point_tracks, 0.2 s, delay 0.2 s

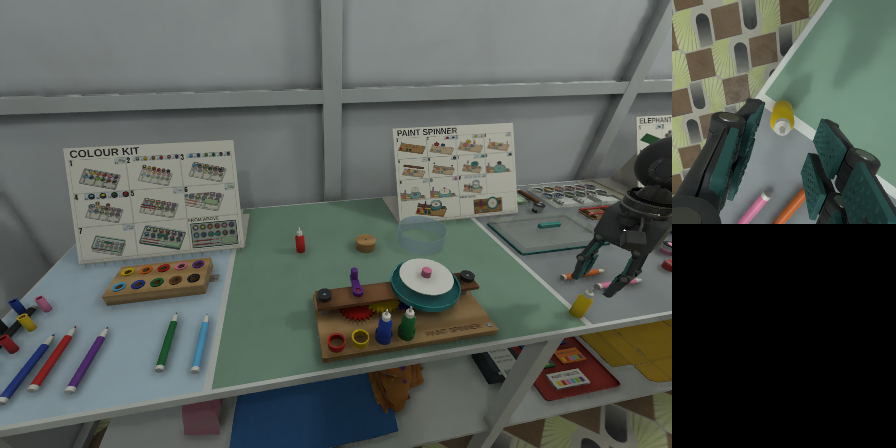R 517 103 570, 0 84 54, -50 -47 73, 43. Base. Camera 1305, 0 -84 -54
0: (632.9, 224.0, 0.504)
1: (618.0, 285.4, 0.547)
2: (580.8, 266.1, 0.592)
base: (0.000, 0.000, 0.000)

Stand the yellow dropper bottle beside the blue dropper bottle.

0: (624.6, 237.3, 0.522)
1: (610.8, 295.8, 0.564)
2: (575.2, 276.3, 0.610)
base: (0.000, 0.000, 0.001)
